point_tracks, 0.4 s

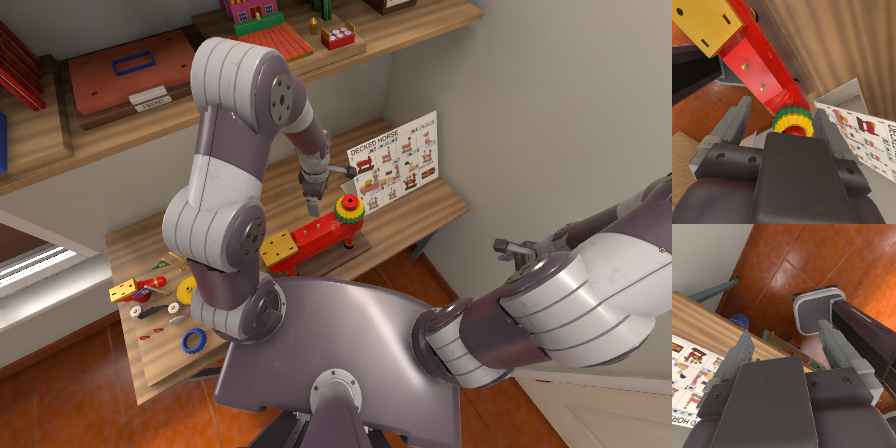R 440 136 661, 1 46 89, -20 87 -44, 94. L -49 -73 756, 0 45 89, 25 -86 44, 89. Base. Camera 973, 0 -46 -89
0: (538.8, 260.8, 0.555)
1: (504.2, 255.3, 0.687)
2: (508.4, 298.1, 0.636)
10: (315.3, 172.4, 0.649)
11: (323.2, 183.3, 0.780)
12: (312.9, 213.8, 0.732)
base: (0.000, 0.000, 0.000)

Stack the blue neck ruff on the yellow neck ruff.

0: (538.8, 260.7, 0.554)
1: (504.2, 255.3, 0.687)
2: (508.4, 298.1, 0.636)
10: (277.0, 184.2, 0.658)
11: (290.9, 193.1, 0.789)
12: (278.6, 223.8, 0.740)
